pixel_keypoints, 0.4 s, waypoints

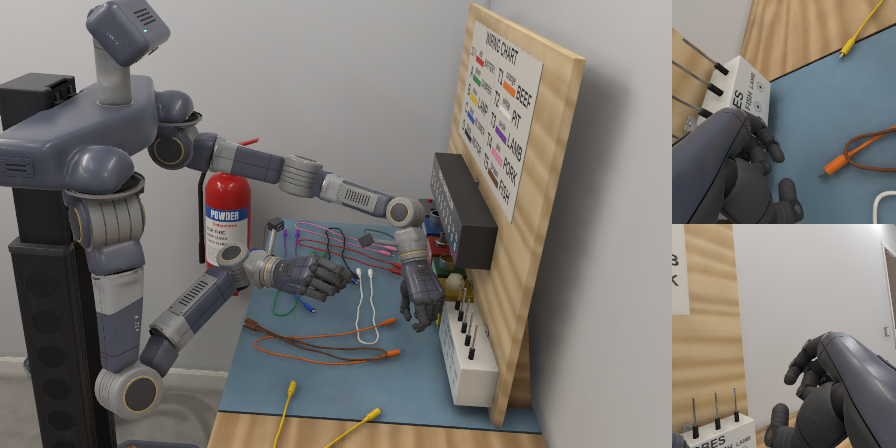R 26 114 1151, 91 40 10, 25 -32 -91, 11, tips 17 29 106, 18 66 108, 6 43 74, -10 40 66, -21 39 60. L 159 214 1301, -7 91 41, -35 -41 84, 9, tips 17 -30 106, 18 -63 107, 6 -44 74, -10 -40 66, -21 -39 60. Base. Camera 786, 7 -91 -41

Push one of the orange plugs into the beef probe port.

R455551502511594503516587498t500499500i500499500m501500500r500500500l500500500 L579580499568647502576660498t500501501i500499500m499500500r500500500l500500500 B500500500
